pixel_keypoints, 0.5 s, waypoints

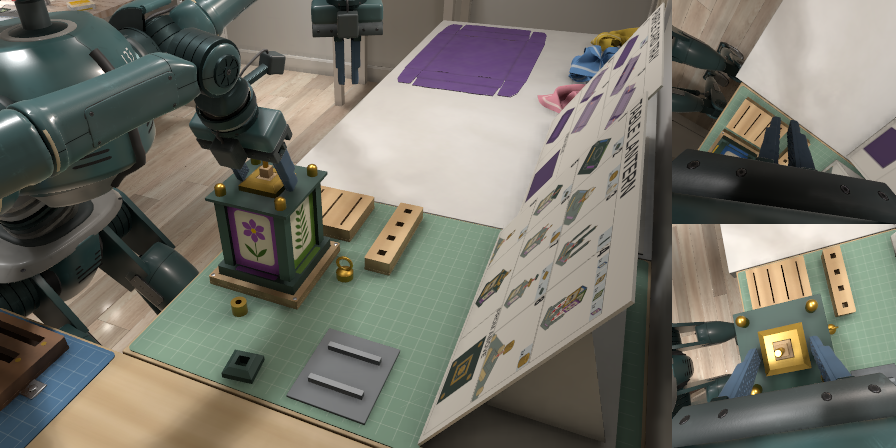R -96 -66 797, 21 50 84, 91 22 -36, 66. L 20 -249 986, 3 82 57, 100 -3 0, 11. Base. Camera 563, -3 -82 -57

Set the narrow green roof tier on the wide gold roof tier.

R390293455 L510168500520278499502279499
